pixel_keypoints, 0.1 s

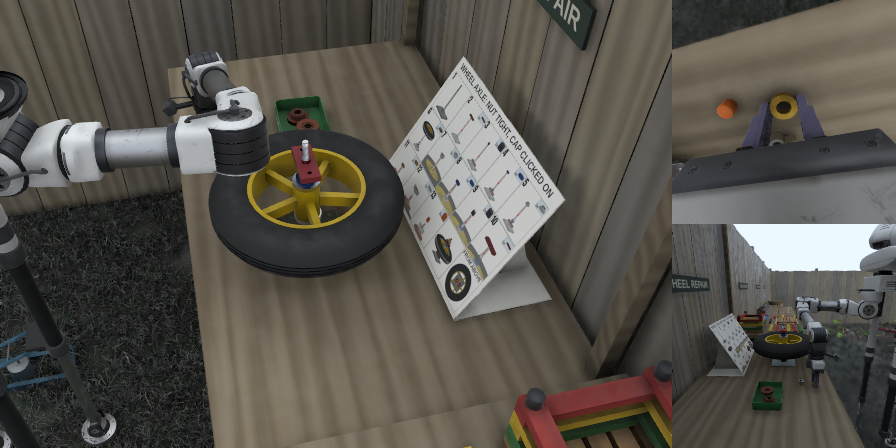R -256 -146 1542, 0 70 72, -23 -70 68, 33. Base. Camera 1823, 1 -70 -71

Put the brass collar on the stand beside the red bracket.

R377314478384387486383378472 B500500500
